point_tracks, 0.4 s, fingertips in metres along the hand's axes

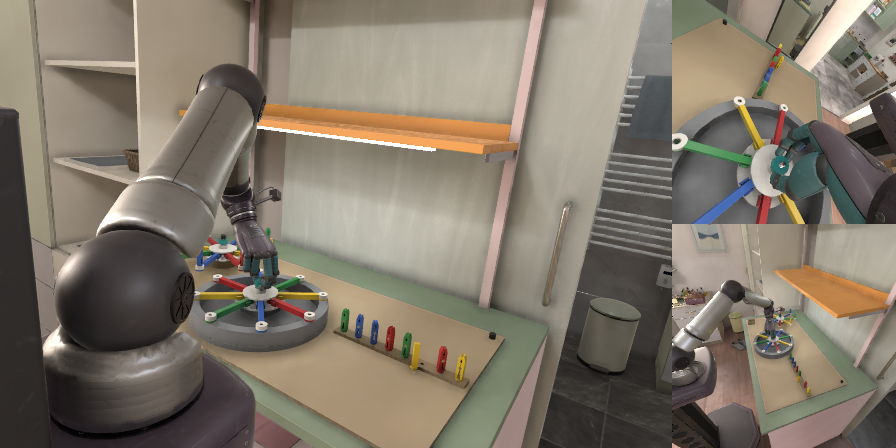R -170 128 974, -10 94 33, 65 31 -69, 23, tips 16 27 125, 25 64 125, 6 65 125, -10 42 56, -22 42 51. Base. Camera 483, 8 -96 -26
0: (262.3, 230.2, 0.935)
1: (255.1, 276.0, 0.989)
2: (265.1, 283.6, 0.960)
3 thumb: (0.016, 0.027, 0.125)
4 index: (0.025, 0.064, 0.125)
5 middle: (0.006, 0.065, 0.125)
6 ring: (-0.010, 0.042, 0.056)
7 little: (-0.022, 0.042, 0.051)
base: (0.000, 0.000, 0.000)

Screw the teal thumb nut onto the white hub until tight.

0: (262.5, 230.4, 0.935)
1: (252.8, 274.4, 0.996)
2: (267.8, 285.7, 0.953)
3 thumb: (0.015, 0.017, 0.124)
4 index: (0.024, 0.075, 0.125)
5 middle: (0.006, 0.074, 0.125)
6 ring: (-0.010, 0.041, 0.063)
7 little: (-0.021, 0.040, 0.057)
